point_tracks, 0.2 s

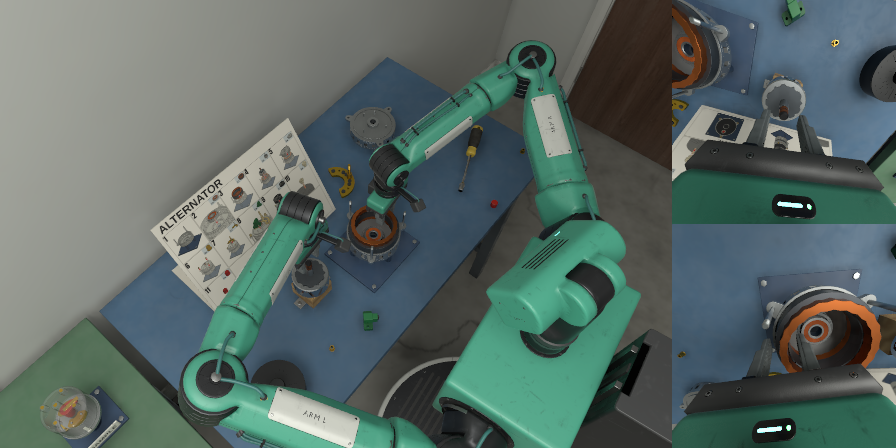R 123 -25 1394, 3 49 87, -57 72 -39, 36. L -64 81 1261, 3 49 87, -57 72 -39, 40. Camera 1306, -2 -50 -87
0: (386.8, 186.6, 1.289)
1: (390.2, 204.9, 1.405)
2: (378.1, 221.0, 1.383)
10: (302.9, 233.6, 1.157)
11: (298.9, 269.0, 1.249)
12: (314.7, 249.2, 1.273)

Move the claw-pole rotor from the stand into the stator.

0: (387.3, 183.7, 1.282)
1: (390.4, 202.9, 1.397)
2: (378.2, 218.9, 1.375)
10: (303.1, 235.3, 1.164)
11: (299.1, 270.4, 1.256)
12: (314.8, 250.7, 1.280)
